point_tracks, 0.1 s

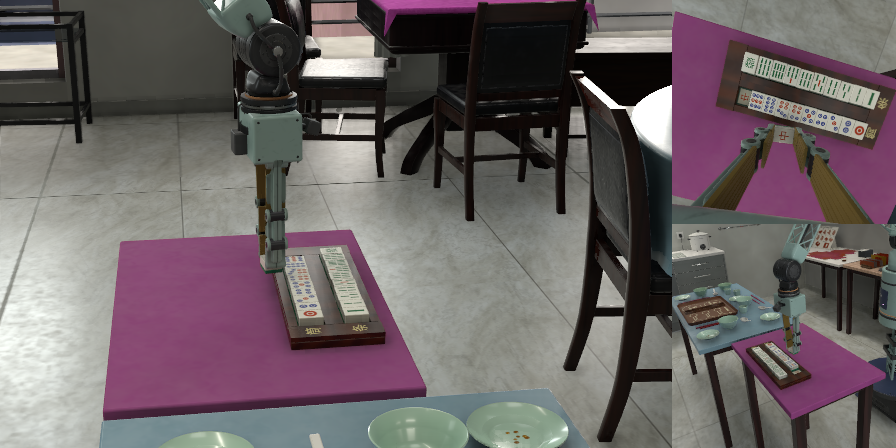R -107 41 1817, 0 94 33, 28 32 -90, 37. Base. Camera 736, 0 -94 -34
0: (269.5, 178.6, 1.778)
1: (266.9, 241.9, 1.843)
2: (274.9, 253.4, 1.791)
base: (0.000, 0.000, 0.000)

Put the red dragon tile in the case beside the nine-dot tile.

0: (274.5, 173.6, 1.803)
1: (268.0, 237.5, 1.862)
2: (283.2, 245.7, 1.826)
